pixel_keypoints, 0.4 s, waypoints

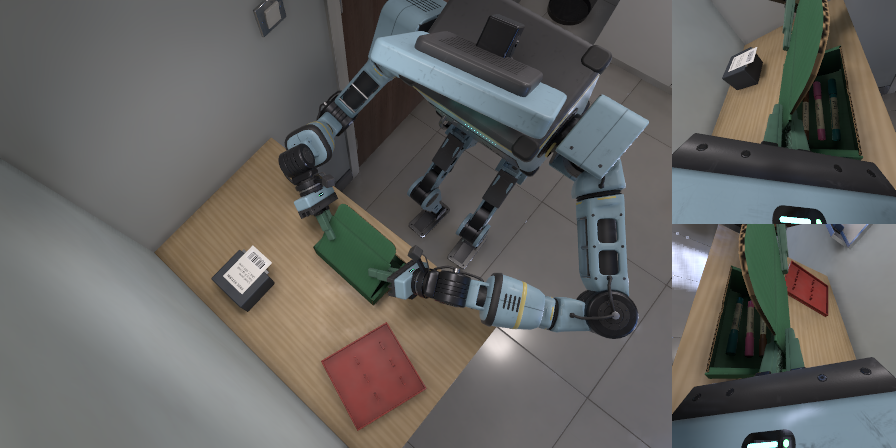R -9 26 1185, 43 89 16, -55 40 -73, 6. L 98 118 1140, -76 -12 63, 63 -33 70, 7. Base. Camera 2040, -10 -35 -93

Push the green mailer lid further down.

R483446522501509512498511515 L586576526545563520539568511 B500500500
